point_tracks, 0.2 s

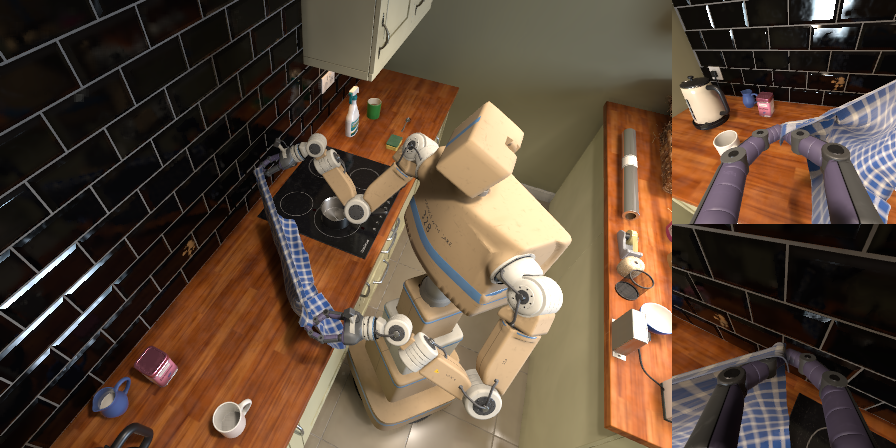R -276 -198 1349, -89 31 34, -2 -77 64, 0, tips 0 -4 146, 0 6 147. L -68 274 995, -96 4 29, 16 -76 63, 0, tips 0 4 146, 0 -6 147. Camera 2165, 3 -64 -77
0: (287.2, 156.7, 1.307)
1: (259.2, 170.6, 1.342)
2: (259.8, 166.9, 1.355)
3: (0.000, -0.004, 0.146)
4: (0.000, 0.006, 0.147)
10: (352.9, 326.6, 0.961)
11: (310.4, 321.4, 1.002)
12: (308.9, 328.3, 0.989)
13: (0.000, 0.004, 0.146)
14: (0.000, -0.006, 0.147)

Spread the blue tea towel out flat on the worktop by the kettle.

0: (280.8, 160.6, 1.317)
1: (253.4, 175.5, 1.349)
2: (253.8, 171.8, 1.362)
3: (0.000, 0.020, 0.130)
4: (0.000, -0.032, 0.120)
10: (343.3, 329.8, 0.967)
11: (301.6, 327.0, 1.008)
12: (300.3, 334.0, 0.996)
13: (0.000, -0.021, 0.130)
14: (0.000, 0.032, 0.120)
